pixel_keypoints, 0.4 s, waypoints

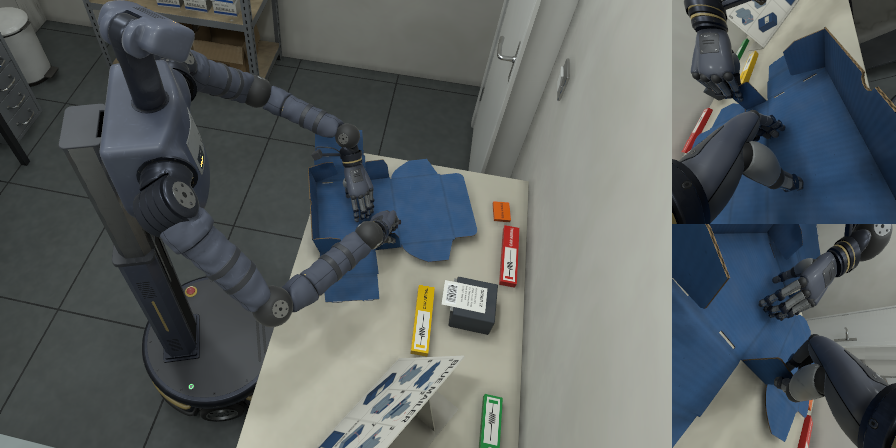R 161 39 1672, 52 46 72, -10 -81 58, 0, tips 15 40 124, 17 51 125, 6 45 63, -11 43 56, -22 42 51. L 52 -59 1793, -1 59 81, -32 -77 55, 79, tips 14 -3 126, 21 -99 126, 3 -96 128, -12 -100 122, -27 -98 106. Base. Camera 1437, 1 -59 -81

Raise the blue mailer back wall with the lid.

R545487498557525502556516502t505539477i509460473m500500500r500499500l500500500 L514441492502461492523496493t501509498i500500500m501497499r500499500l499499499
